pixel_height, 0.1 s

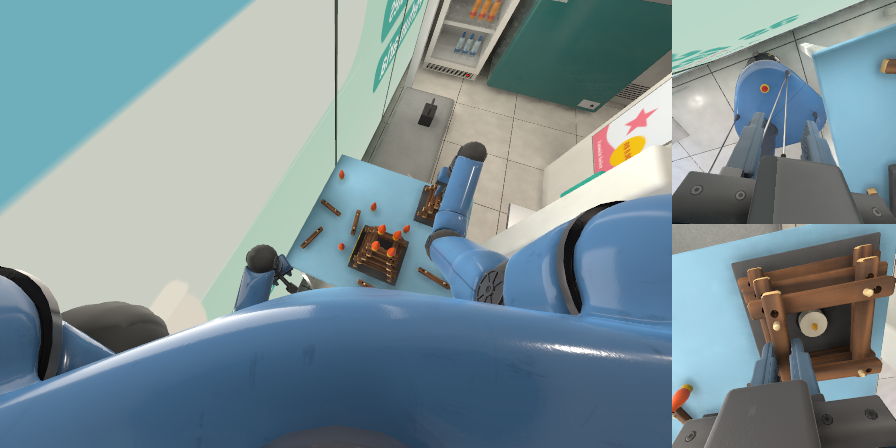R 413 754 476, 0 100 0, 92 0 -40, 17. L -186 775 156, 0 100 0, 80 0 59, 42. Base. Camera 860, 0 91 42, 100 0 0

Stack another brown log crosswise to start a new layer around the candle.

R440193105500500500516 L281276084 B500500500
